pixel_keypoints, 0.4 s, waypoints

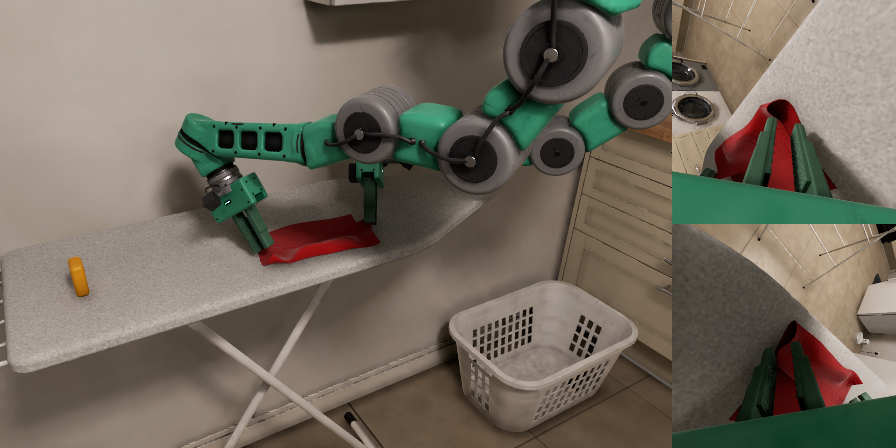R 71 3 1169, -2 99 -13, -17 -13 -98, 20. L -134 50 1080, 48 87 10, -72 33 61, 20. Base. Camera 1453, 0 -88 -47

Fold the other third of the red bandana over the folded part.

R531398509532483524529480508 L390437504409526514430514504 B500500500
